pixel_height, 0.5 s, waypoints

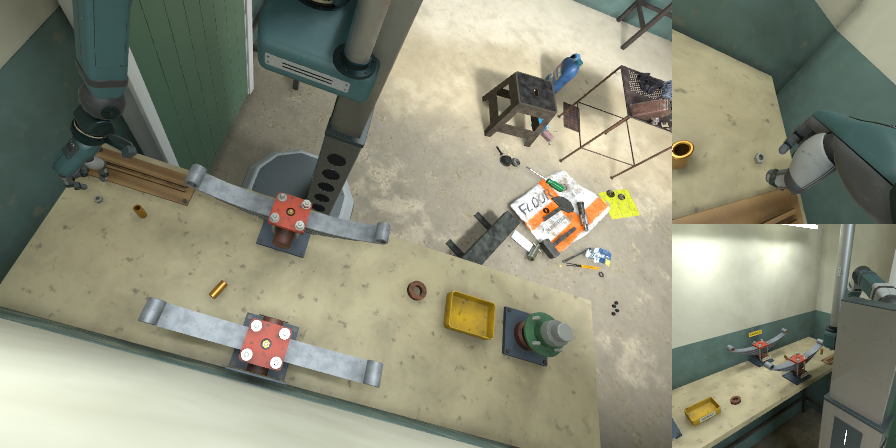R -416 802 387, 1 100 0, -82 1 -58, 16, tips 15 25 124, 15 69 125, 7 43 74. Base. Camera 866, 19 91 37, 98 -21 0

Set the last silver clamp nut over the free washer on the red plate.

R087186051500500501500t500500500i499500500m500500500 B500500500
